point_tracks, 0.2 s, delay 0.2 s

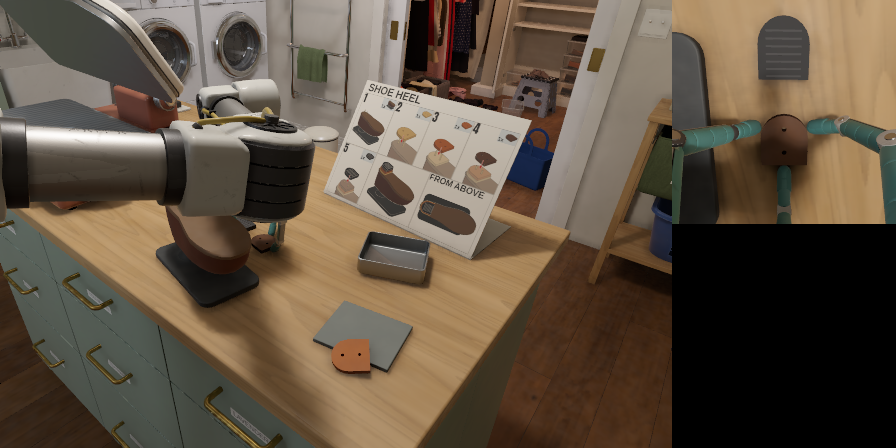R -151 34 980, -3 86 50, 98 -7 19, 55, tips 0 -34 199, 30 17 199, -29 17 199. Base. Camera 543, 4 -86 -51
0: (260.4, 187.5, 0.920)
1: (245.1, 240.5, 0.973)
2: (281.0, 237.6, 0.987)
3: (0.000, -0.034, 0.199)
4: (0.030, 0.017, 0.199)
5: (-0.029, 0.017, 0.199)
base: (0.000, 0.000, 0.000)

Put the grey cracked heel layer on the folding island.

0: (255.7, 153.7, 0.882)
1: (236.3, 210.9, 0.934)
2: (281.0, 207.9, 0.951)
3: (0.000, -0.041, 0.200)
4: (0.036, 0.020, 0.200)
5: (-0.036, 0.020, 0.200)
